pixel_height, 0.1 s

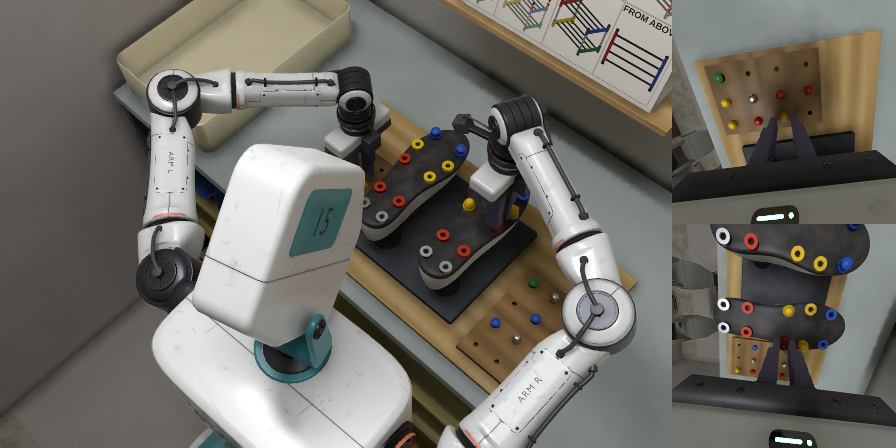R 181 1146 693, 0 100 0, 71 0 71, 15. L -55 1280 882, 0 100 0, 71 0 70, 25. Base. Camera 1344, -7 85 52, 100 8 0

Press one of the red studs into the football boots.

R500217198500501500485 L363175064500500500500 B500500509
